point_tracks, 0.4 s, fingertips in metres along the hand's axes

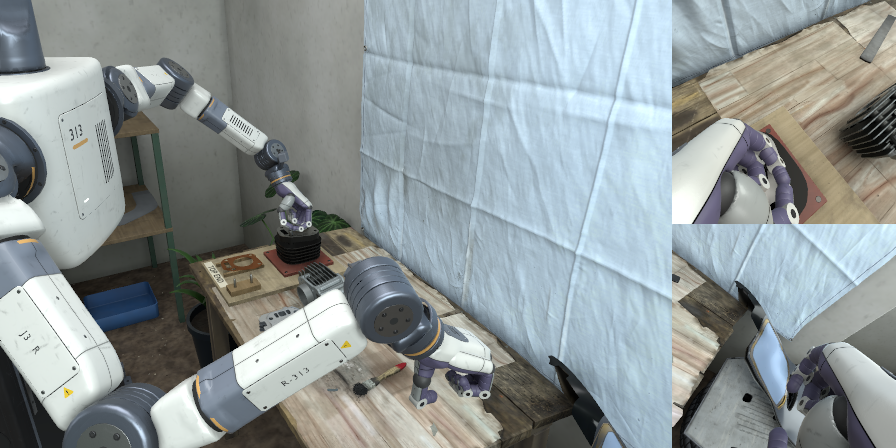R 148 227 717, 5 90 44, 91 -22 35, 22, tips 16 21 107, 17 73 108, 6 44 74, -10 40 66, -22 39 60. L -118 22 1480, -21 96 -21, -92 -26 -28, 0, tips 17 -39 106, 20 -51 108, 7 -43 69, -10 -41 61, -21 -40 55. Base. Camera 764, 0 -91 -42
0: (452.1, 321.0, 0.665)
1: (434.1, 401.7, 0.710)
2: (461.3, 391.1, 0.724)
3 thumb: (0.016, 0.021, 0.107)
4 index: (0.017, 0.073, 0.108)
5 middle: (0.006, 0.044, 0.074)
6 ring: (-0.010, 0.040, 0.066)
7 little: (-0.022, 0.039, 0.060)
10: (300.9, 189.3, 1.505)
11: (287.6, 230.3, 1.477)
12: (294.6, 232.2, 1.483)
13 thumb: (0.017, -0.039, 0.106)
14 index: (0.020, -0.051, 0.108)
15 middle: (0.007, -0.043, 0.069)
16 ring: (-0.010, -0.041, 0.061)
17 little: (-0.021, -0.040, 0.055)
base: (0.000, 0.000, 0.000)

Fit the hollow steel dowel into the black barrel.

0: (452.1, 321.0, 0.665)
1: (434.0, 401.7, 0.710)
2: (461.4, 391.1, 0.724)
4 index: (0.017, 0.072, 0.108)
7 little: (-0.021, 0.039, 0.060)
10: (300.4, 189.9, 1.507)
11: (287.1, 230.7, 1.478)
12: (294.3, 232.7, 1.484)
13 thumb: (0.018, -0.041, 0.105)
14 index: (0.020, -0.048, 0.106)
